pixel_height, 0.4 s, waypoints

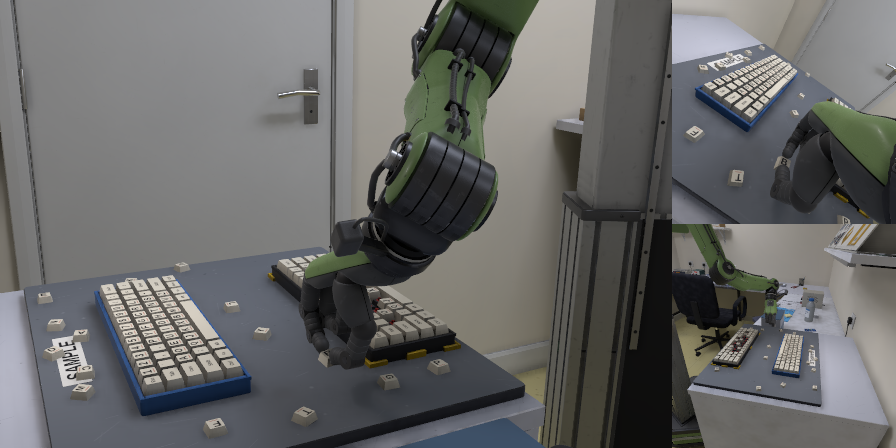R -3 313 624, -9 100 0, -52 -5 85, 4, tips 18 32 107, 18 58 109, 7 44 69, -10 42 61. Base. Camera 364, 0 28 96, 100 -1 0

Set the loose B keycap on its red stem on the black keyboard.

R373367046496455483496t500502499i500497498m500500500r500500500 B500500500
